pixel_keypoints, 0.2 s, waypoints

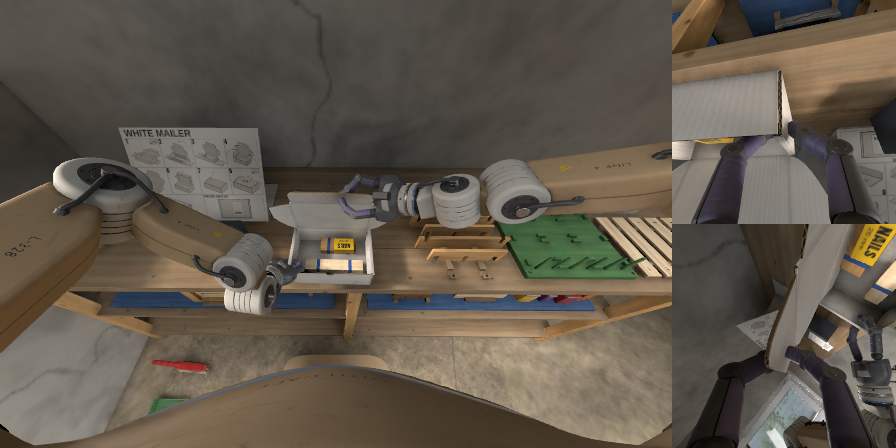R 18 -62 513, -74 -11 66, -13 99 2, 0, tips 0 -7 144, 0 7 146. L -127 107 631, 10 -7 99, -99 -12 9, 3, tips 0 10 145, 0 -9 146. Base. Head 0 52. Camera 620, 0 -61 -79

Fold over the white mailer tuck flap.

R555474507507458498507476506t500525484i500463473 L439575504452555503457557504t500474484i500539472 B500500500
